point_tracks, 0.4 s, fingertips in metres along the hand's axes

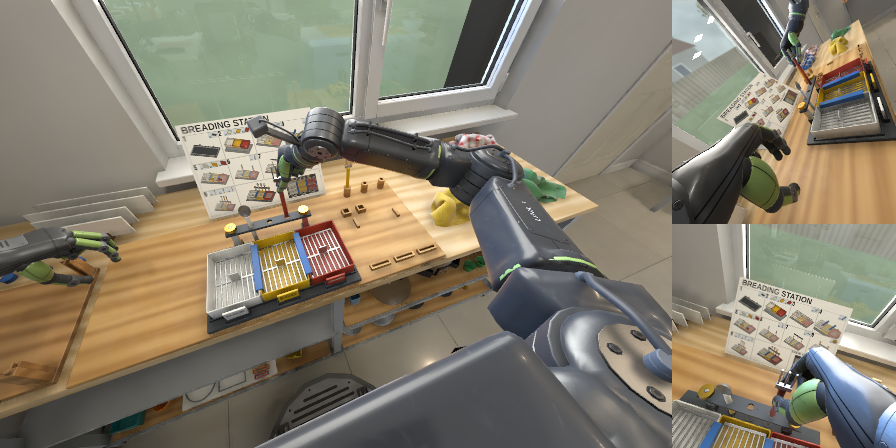R -139 -96 554, -40 68 62, -26 -73 63, 1, tips 15 35 124, 16 57 125, 7 45 63, -10 42 56, -22 42 51. L -476 86 449, 14 49 86, -55 76 -35, 41, tips 15 -19 124, 24 -75 125, 6 -75 125, -10 -40 66, -21 -39 59. Base. Camera 1374, 0 -66 -75
0: (292.4, 140.3, 0.480)
1: (279.4, 186.9, 0.548)
2: (278.5, 181.6, 0.561)
3 thumb: (0.015, 0.035, 0.124)
4 index: (0.016, 0.057, 0.125)
5 middle: (0.007, 0.045, 0.063)
6 ring: (-0.010, 0.042, 0.056)
7 little: (-0.022, 0.042, 0.051)
10: (15.6, 241.0, 0.345)
11: (83.1, 279.0, 0.438)
12: (111.0, 253.7, 0.459)
13 thumb: (0.015, -0.019, 0.124)
14 index: (0.024, -0.075, 0.125)
15 middle: (0.006, -0.075, 0.125)
16 ring: (-0.010, -0.040, 0.066)
17 little: (-0.021, -0.039, 0.059)
base: (0.000, 0.000, 0.000)

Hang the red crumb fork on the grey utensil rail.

0: (293.1, 144.6, 0.488)
1: (280.1, 189.8, 0.556)
2: (279.3, 184.8, 0.569)
3 thumb: (0.016, 0.043, 0.122)
4 index: (0.017, 0.051, 0.123)
10: (15.6, 240.9, 0.345)
11: (83.2, 279.0, 0.438)
12: (111.1, 253.7, 0.459)
16 ring: (-0.010, -0.040, 0.065)
